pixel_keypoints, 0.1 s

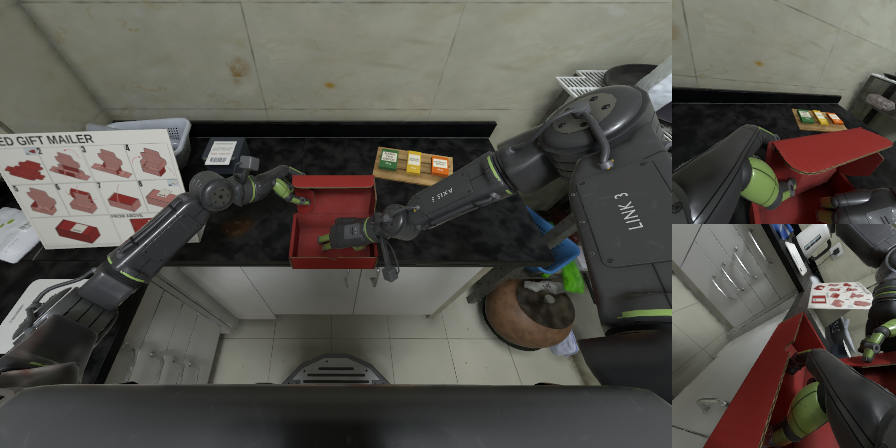R 20 61 693, -3 27 96, -100 -2 -2, 90, tips 15 -6 124, 24 99 125, 6 98 125, -10 40 66, -21 39 59. L -71 -72 634, 76 43 49, -9 82 -57, 20, tips 14 -29 123, 24 -65 125, 6 -64 124, -10 -42 60, -22 -40 54. Base. Head 0 55. Camera 1413, 0 -57 -82

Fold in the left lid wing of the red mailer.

R509522518523536515489535515t504510502i502498501m500500500l500500500 L429417503470460511472450494t502494498i500503499m500503499r500499498l500499498 B500500500
